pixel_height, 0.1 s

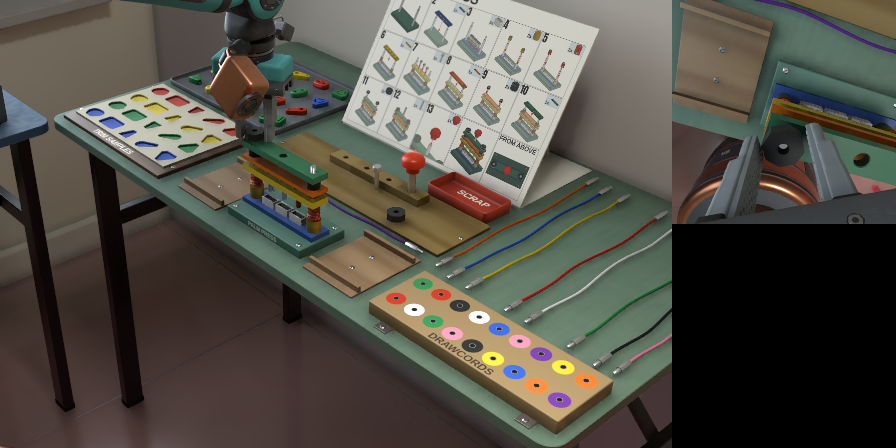R -119 679 1377, 0 100 0, 95 0 -30, 36. Base. Camera 811, 0 52 85, 100 -1 0

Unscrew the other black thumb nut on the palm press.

R254130132500500500479 B500500500
